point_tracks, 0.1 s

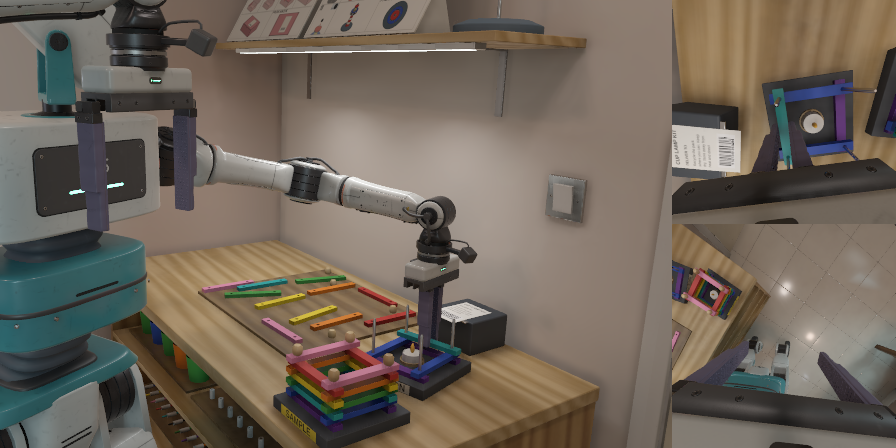R -230 -18 781, -3 97 23, -49 18 -85, 128. L 186 231 1317, -3 97 23, -66 15 -73, 17. Base. Camera 572, 3 -97 -23
0: (139.9, 106.8, 0.753)
1: (185.8, 198.9, 0.844)
2: (94.0, 219.3, 0.718)
10: (430.8, 280.5, 1.289)
11: (421.9, 339.6, 1.303)
12: (432.1, 334.5, 1.330)
base: (0.000, 0.000, 0.000)

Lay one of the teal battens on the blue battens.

0: (140.2, 107.0, 0.753)
1: (186.1, 199.1, 0.844)
2: (94.3, 219.4, 0.718)
10: (430.9, 281.0, 1.289)
11: (419.8, 341.2, 1.298)
12: (434.2, 334.0, 1.336)
